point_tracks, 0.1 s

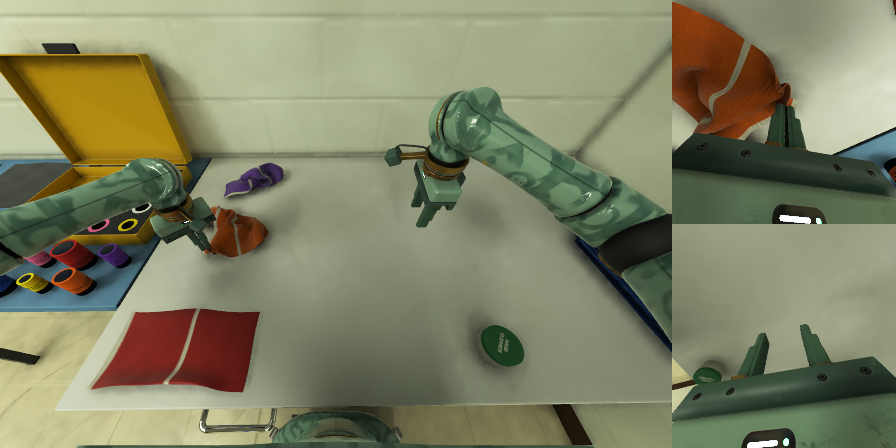R 183 -26 491, 0 59 81, 0 -81 59, 45. L -343 53 580, 0 66 75, -75 49 -44, 2. Base. Head 0 49. Camera 1301, 0 -66 -75
0: (439.3, 168.2, 0.393)
1: (422.1, 223.3, 0.471)
2: (415.5, 200.0, 0.510)
10: (178.3, 210.8, 0.490)
11: (198.2, 245.5, 0.575)
12: (206.7, 241.1, 0.585)
base: (0.000, 0.000, 0.000)
head: (0.000, 0.849)

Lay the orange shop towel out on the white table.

0: (439.6, 168.3, 0.393)
1: (422.3, 223.4, 0.471)
2: (415.7, 200.1, 0.509)
10: (170.8, 198.6, 0.461)
11: (193.3, 236.7, 0.547)
12: (201.9, 232.3, 0.556)
head: (-0.002, 0.849)
